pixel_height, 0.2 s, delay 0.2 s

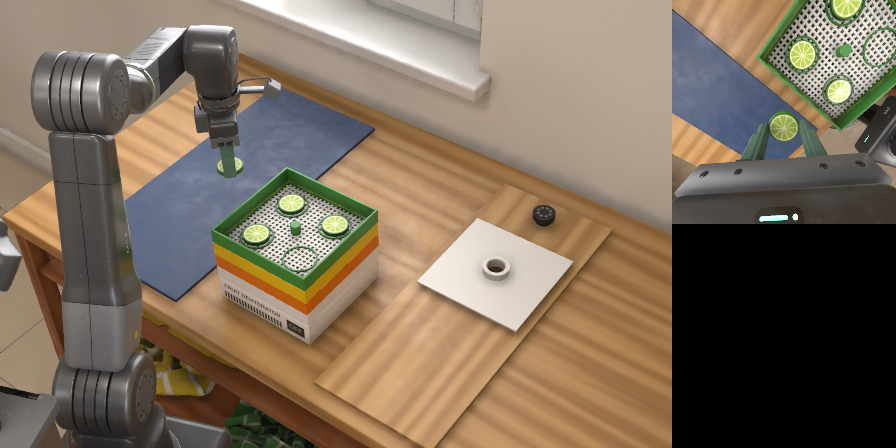R -232 1134 1384, 0 100 0, 13 0 -99, 44. Base. Camera 1352, -3 68 73, 100 4 0

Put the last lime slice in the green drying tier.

R262190220500501501498 B500500500
